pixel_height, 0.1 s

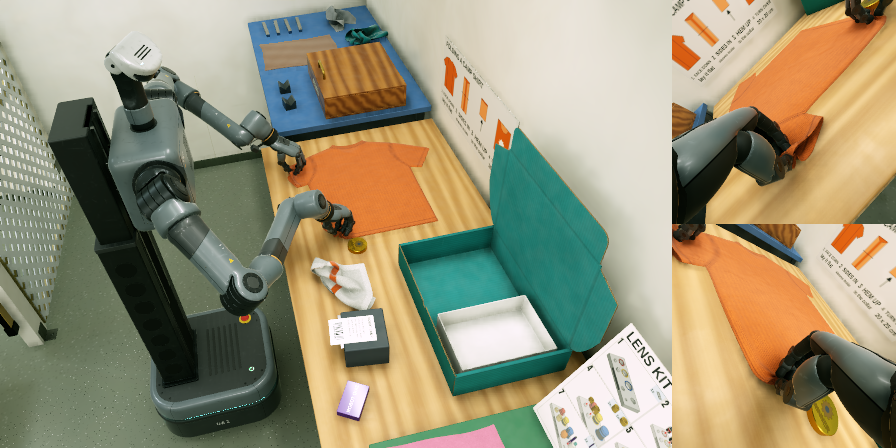R -74 1199 1230, -1 100 -1, 68 1 74, 2, tips 18 42 119, 25 58 122, 6 62 123, -14 62 121. L -229 1199 1545, 0 100 -1, -100 0 1, 2, tips 18 -42 120, 25 -59 122, 6 -62 122, -14 -62 121. Base. Camera 1214, -4 69 72, 100 6 0

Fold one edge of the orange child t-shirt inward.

R335231011500500500505t499495502i500501501m500500501r500497500 L291171011500500501501t500501501i500501501m500501501r500504500 B500500500
